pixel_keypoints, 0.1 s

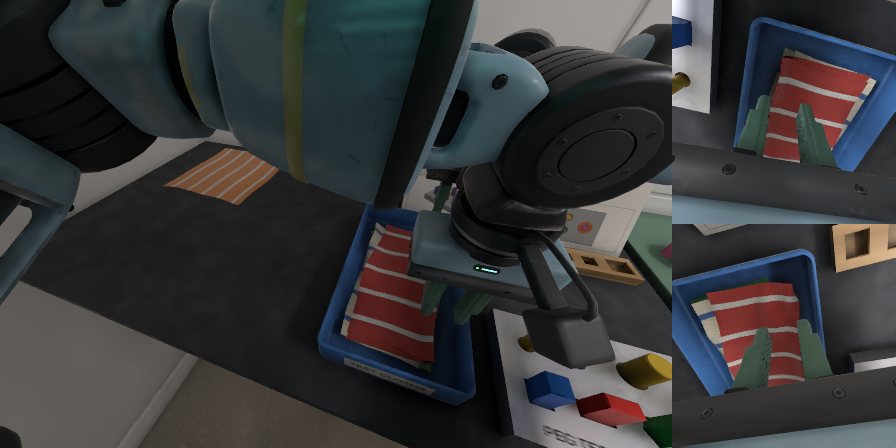R 191 -17 396, -1 72 69, 95 22 -21, 26. L 127 98 272, 1 73 68, -96 -18 22, 26. Base. Head 6 43. Camera 362, 0 -73 -68

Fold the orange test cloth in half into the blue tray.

R641380489597477491625485491 L653510483587613488630628487
